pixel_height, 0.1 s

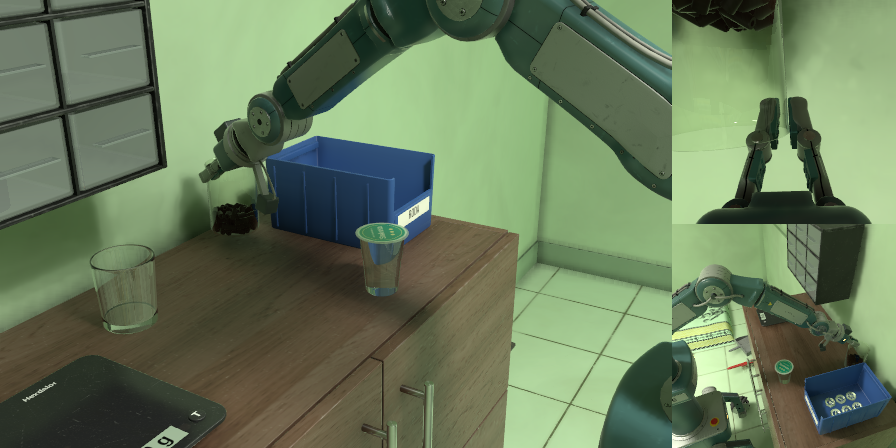R -199 367 1120, -59 58 55, -68 0 -73, 6. Camera 489, -1 38 93, 100 2 0

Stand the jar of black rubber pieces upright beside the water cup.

R212172125500500500494
